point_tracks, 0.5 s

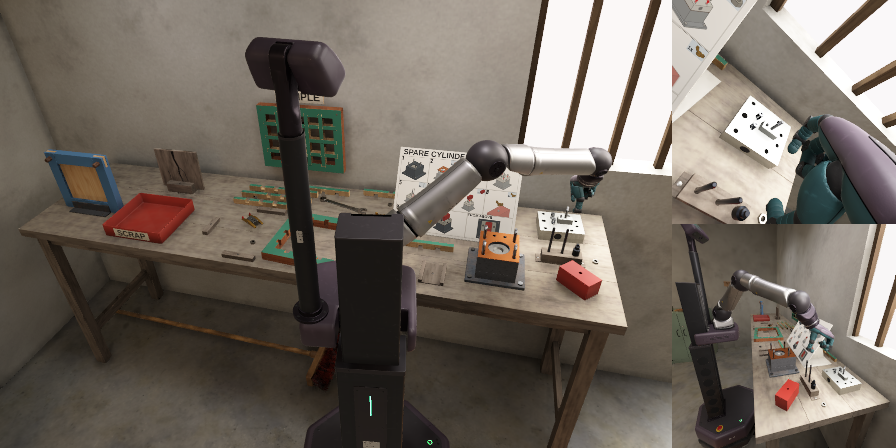R 735 -53 1527, 11 84 53, 28 -53 80, 35, tips 15 12 111, 15 82 113, 6 44 74, -10 40 66, -22 39 59. Base. Camera 1055, -5 -82 -57
0: (579.0, 170.8, 1.464)
1: (574.0, 210.4, 1.505)
2: (572.3, 201.3, 1.549)
3: (0.015, 0.012, 0.111)
4: (0.015, 0.082, 0.113)
5: (0.006, 0.044, 0.074)
6: (-0.010, 0.040, 0.066)
7: (-0.022, 0.039, 0.059)
base: (0.000, 0.000, 0.000)

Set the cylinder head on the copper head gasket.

0: (578.8, 170.7, 1.463)
1: (573.9, 210.3, 1.504)
2: (572.1, 201.2, 1.549)
3: (0.015, 0.012, 0.112)
6: (-0.010, 0.041, 0.065)
7: (-0.021, 0.039, 0.059)
base: (0.009, -0.063, 0.000)
